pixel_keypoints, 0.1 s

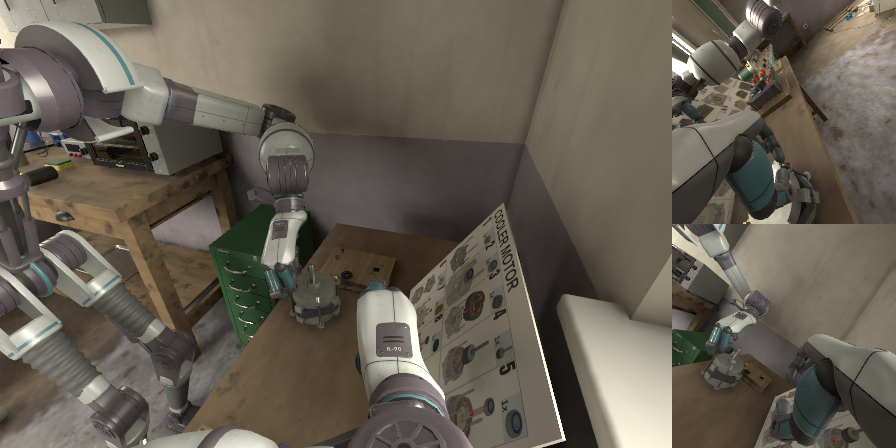R 62 163 438, 11 42 90, 7 -91 41, 19, tips 24 31 133, 25 86 135, 8 54 93. L -95 143 672, 21 85 48, 15 -51 84, 3, tips 24 -42 133, 27 -75 135, 9 -55 80. Base. Camera 535, -4 -86 -51

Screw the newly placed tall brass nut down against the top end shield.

R544654500t500499500i500500500m500501500 L438530491455588505457602497t500500500i500500500m500501508 B500500500
